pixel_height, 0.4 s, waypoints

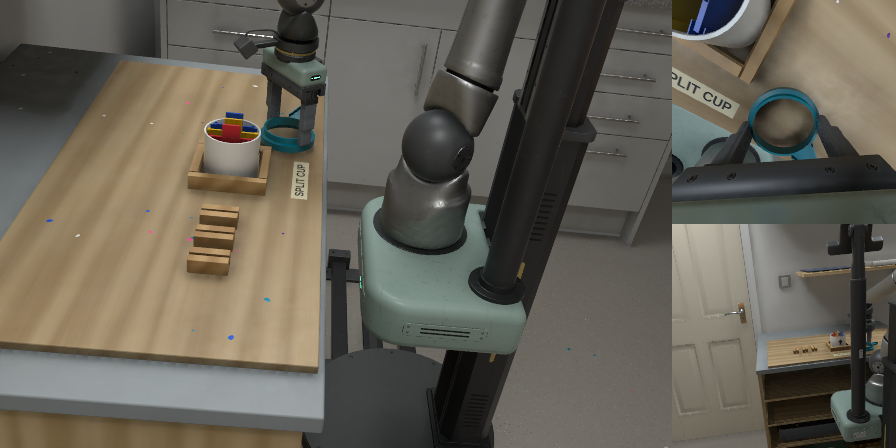R -17 526 1061, 0 100 0, -61 0 79, 78. Camera 569, 6 55 83, 99 -12 0

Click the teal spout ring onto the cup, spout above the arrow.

R286087114500545500490
